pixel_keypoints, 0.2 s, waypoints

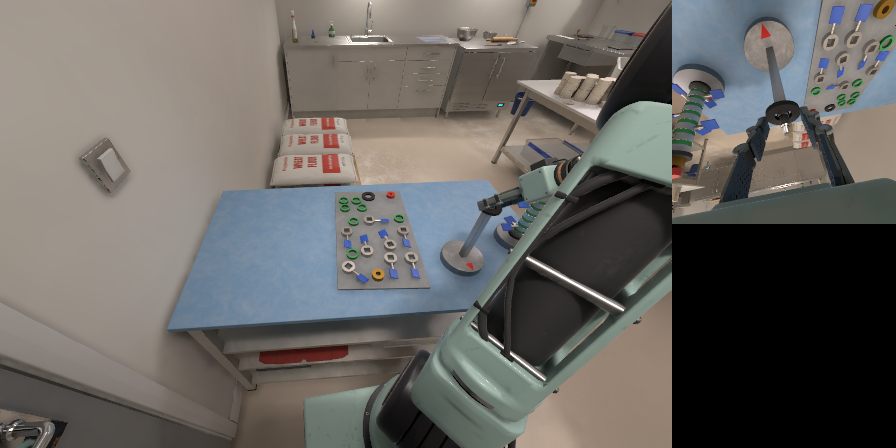R 420 -55 655, -14 18 97, -98 13 -16, 53. Base. Camera 680, 0 -71 -71

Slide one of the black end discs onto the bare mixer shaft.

R682480586657493569637498574 B500500500
